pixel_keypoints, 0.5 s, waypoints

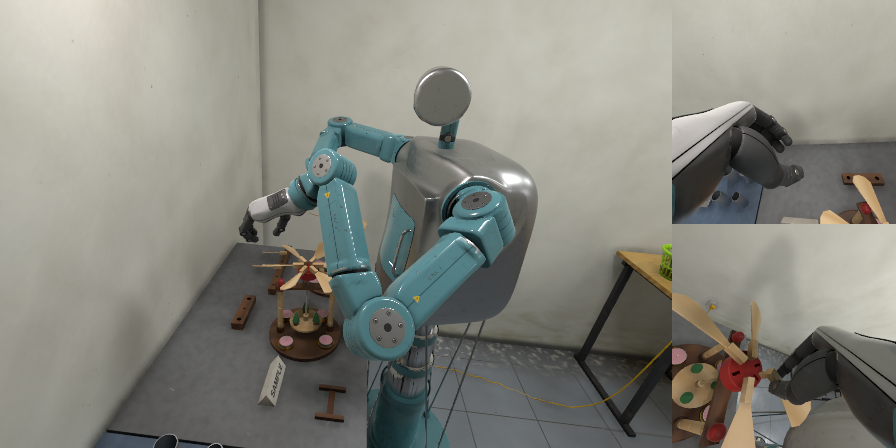R 25 -30 1197, 12 95 30, 61 -31 73, 0, tips 15 36 124, 16 56 126, 7 45 63. L -152 18 747, -23 58 78, 93 -10 34, 31, tips 15 -23 125, 22 -69 125, 4 -70 125. Base. Camera 784, 7 -89 -44

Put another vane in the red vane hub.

R500436508505488502508486502t502510497i501490497m500500500 L433457499442508501415513498t500501500i500499500
